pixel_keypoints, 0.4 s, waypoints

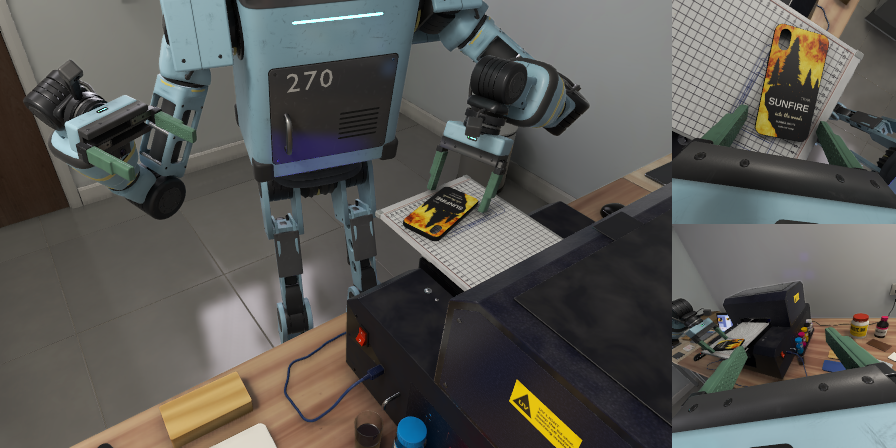R -252 -103 745, 85 42 -31, -51 53 -68, 110. L 222 -55 954, -25 90 35, -75 -41 52, 96. Camera 814, 0 -78 -62

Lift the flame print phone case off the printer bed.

R264346500 L641360500600442493640468509
